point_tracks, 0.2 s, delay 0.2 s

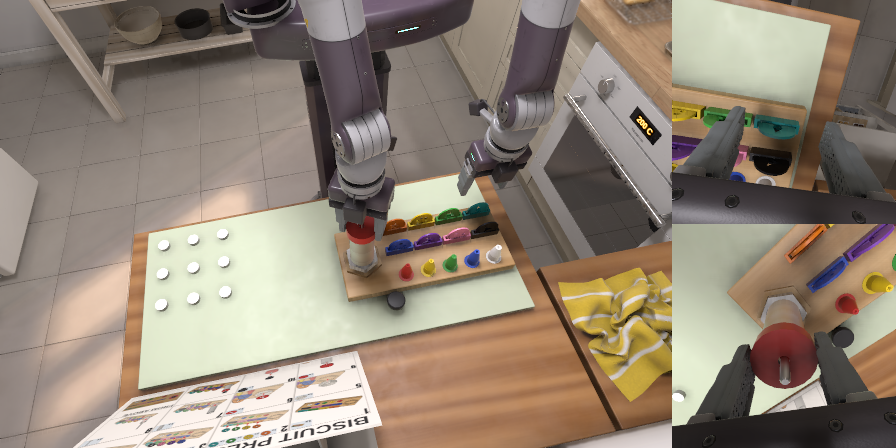R 46 5 716, 6 55 84, 94 24 -22, 55. L 291 -81 806, 4 42 91, 98 -19 4, 69. Base. Camera 776, -6 -53 -85
0: (360.4, 183.0, 0.616)
1: (340.8, 220.5, 0.724)
2: (381.4, 230.8, 0.708)
10: (500.9, 146.8, 0.697)
11: (502.5, 178.3, 0.808)
12: (459.4, 186.6, 0.804)
base: (0.000, 0.000, 0.000)

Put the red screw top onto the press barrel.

0: (359.6, 184.9, 0.619)
1: (342.2, 221.5, 0.728)
2: (379.7, 230.9, 0.712)
10: (500.7, 146.6, 0.697)
11: (502.5, 178.1, 0.808)
12: (459.3, 186.4, 0.804)
